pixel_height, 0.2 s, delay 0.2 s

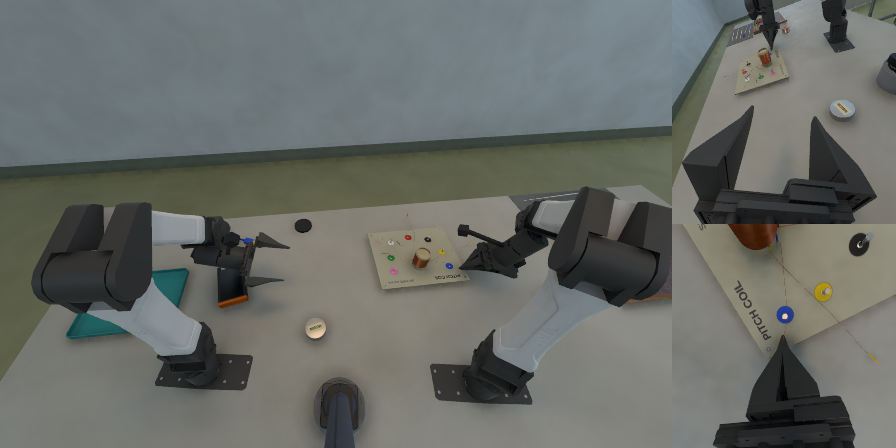R 359 620 407, -31 95 10, 18 -4 98, 0. L -128 516 351, 94 33 2, -13 42 -90, 75. Camera 645, 0 73 68, 100 0 0

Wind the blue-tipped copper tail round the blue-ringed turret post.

R462267025498501493500 L281262129
